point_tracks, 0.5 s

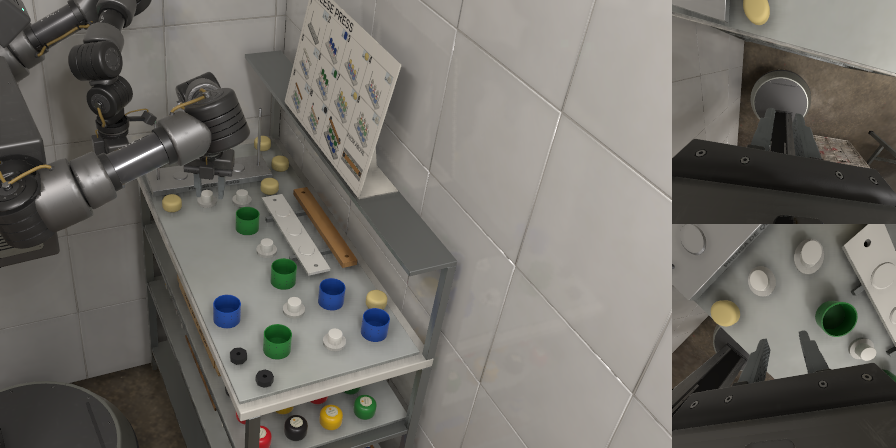R -301 -77 1894, -9 72 69, 99 10 3, 42. L -488 -101 1775, -8 79 60, 41 58 -70, 26. Base. Camera 1219, 9 -79 -60
0: (208.1, 151.7, 1.811)
1: (196.1, 189.6, 1.893)
2: (222.0, 192.2, 1.895)
10: (112.5, 131.6, 1.702)
11: (119.3, 183.4, 1.759)
12: (114.8, 172.3, 1.791)
base: (0.000, 0.000, 0.000)

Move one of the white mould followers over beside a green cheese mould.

0: (205.0, 142.3, 1.891)
1: (193.1, 178.9, 1.972)
2: (218.2, 179.8, 1.979)
10: (110.6, 132.4, 1.702)
11: (117.1, 184.3, 1.758)
12: (112.7, 173.1, 1.790)
